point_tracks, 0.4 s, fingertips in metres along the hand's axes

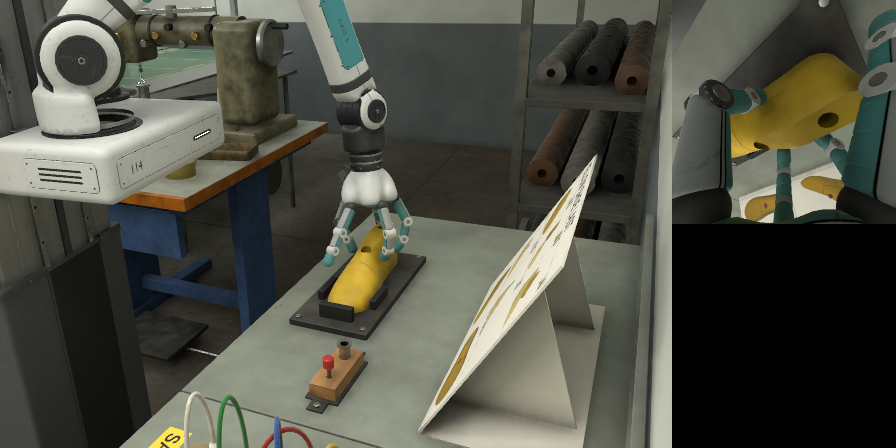R 69 43 1207, 10 96 28, 87 5 -49, 68, tips 0 -43 146, 107 -35 134, 25 34 147, -25 33 146, -106 -35 135. Camera 568, -4 -92 -38
0: (367.1, 183.2, 1.173)
1: (351.5, 245.0, 1.228)
2: (394.5, 248.4, 1.185)
3 thumb: (0.000, -0.043, 0.146)
4 index: (0.107, -0.035, 0.134)
5 middle: (0.025, 0.034, 0.147)
6 ring: (-0.025, 0.033, 0.146)
7 little: (-0.106, -0.035, 0.135)

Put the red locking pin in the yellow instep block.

0: (366.8, 171.1, 1.164)
1: (351.1, 233.8, 1.218)
2: (394.3, 236.9, 1.175)
3 thumb: (0.000, -0.042, 0.146)
4 index: (0.112, -0.036, 0.130)
5 middle: (0.025, 0.034, 0.146)
7 little: (-0.113, -0.036, 0.129)
